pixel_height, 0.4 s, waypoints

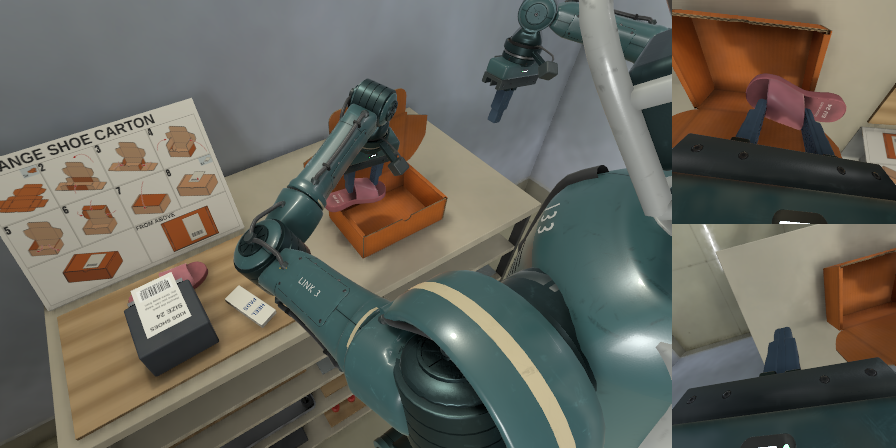R 320 501 766, -15 98 -9, -85 -18 -49, 0. L 29 559 632, -8 98 19, -93 -1 -38, 45. Base. Camera 696, -3 73 68, 100 4 0

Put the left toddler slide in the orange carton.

L388165130501484500498 B500500500
